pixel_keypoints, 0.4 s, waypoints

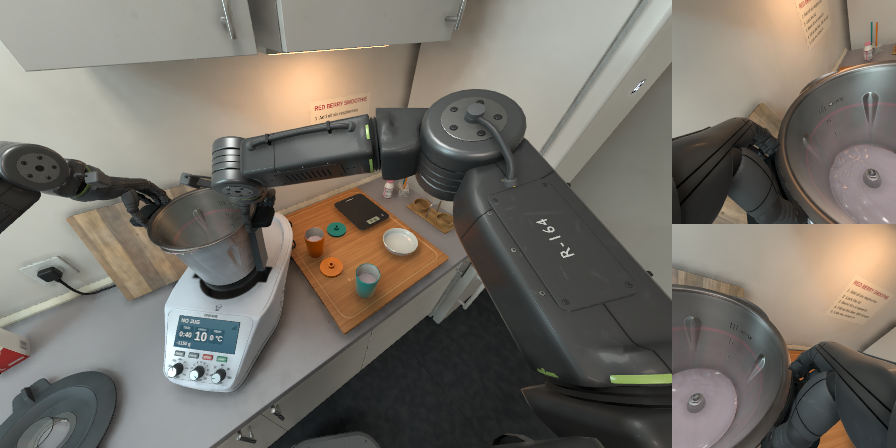R -193 -20 510, -24 72 65, 4 -66 75, 58, tips 6 3 104, 13 74 105, 3 75 106, -11 73 102, -23 72 92. L -403 -23 512, 24 73 64, -1 66 -75, 59, tips 6 -3 104, 13 -74 105, 2 -75 105, -11 -74 102, -23 -75 92. Base. Head -7 43. Camera 706, 0 -73 -69

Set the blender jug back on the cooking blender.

R412424515408506523417479501t509540492i504482499m501490499r500495500l500500500 L284422518319503525337477503t509459491i504520499m501509499r501504500l500501501 B500500500 E501500
